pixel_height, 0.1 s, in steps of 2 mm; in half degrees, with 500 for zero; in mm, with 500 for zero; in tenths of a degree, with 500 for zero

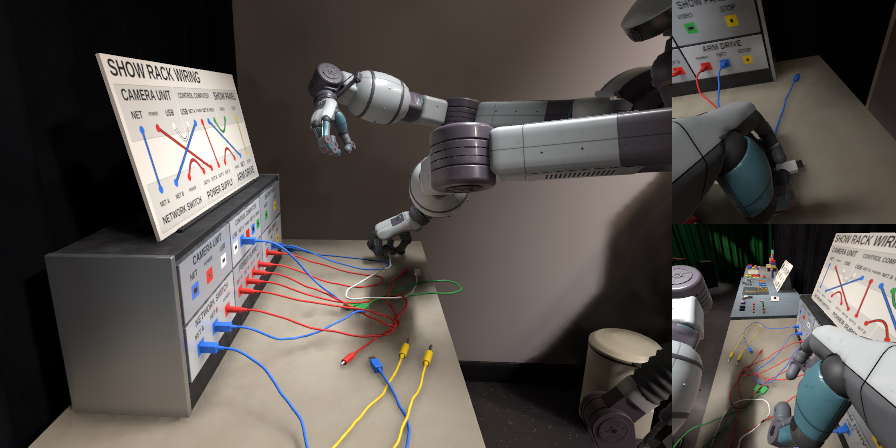R 16 142 1203, 39 89 -24, -50 -1 -87, 21, tips 24 29 134, 25 87 135, 9 54 93. L 149 465 1338, -6 93 37, 99 1 14, 3, tips 24 -40 132, 27 -71 136, 9 -56 79. Base. Camera 1275, 0 26 97, 100 1 0

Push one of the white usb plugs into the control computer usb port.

R342154567500500500501t500500500i500501500m500500500 L384244425500491500497t503486494i503514491m500500499 B500500500
